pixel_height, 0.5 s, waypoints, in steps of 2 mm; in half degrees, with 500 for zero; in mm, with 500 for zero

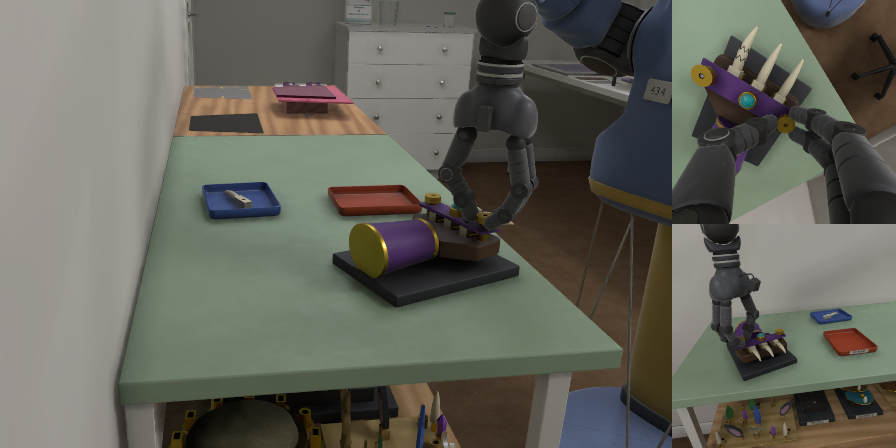R 218 303 897, 0 100 0, 86 0 -51, 13, tips 0 -19 176, 15 16 178, -15 17 178. Camera 1225, 1 34 94, 100 -3 0

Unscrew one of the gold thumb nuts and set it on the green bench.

R484210462500385500487t500510496i500493498m500492497
